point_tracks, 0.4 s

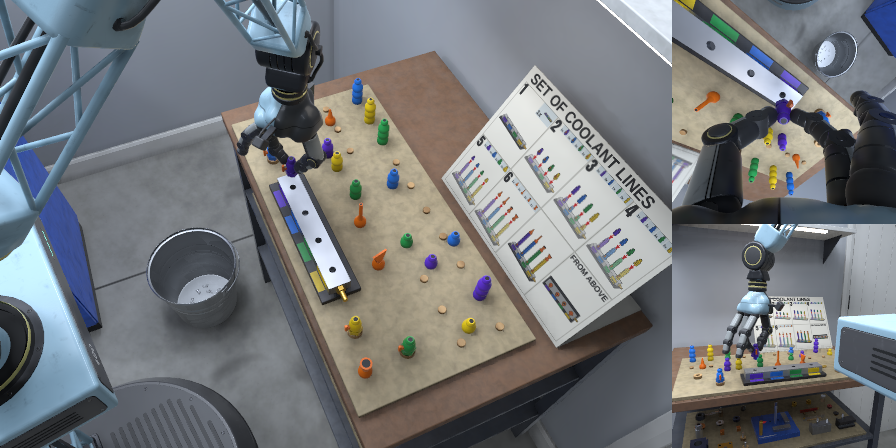R -86 -124 1073, -5 53 85, -84 -48 26, 14, tips 0 -20 175, 30 95 176, 0 17 177, -30 95 176. Base. Camera 957, 0 -56 -83
0: (289.3, 115.3, 0.972)
1: (297.7, 162.7, 1.069)
2: (283.3, 154.7, 1.078)
3: (0.000, -0.020, 0.175)
4: (0.030, 0.095, 0.176)
5: (0.000, 0.017, 0.177)
6: (-0.030, 0.095, 0.176)
base: (0.000, 0.000, 0.000)

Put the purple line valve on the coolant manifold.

0: (289.1, 115.6, 0.977)
1: (294.7, 161.9, 1.075)
2: (286.3, 157.3, 1.080)
3: (0.000, 0.006, 0.162)
4: (0.030, 0.094, 0.176)
5: (0.000, -0.024, 0.153)
6: (-0.030, 0.095, 0.177)
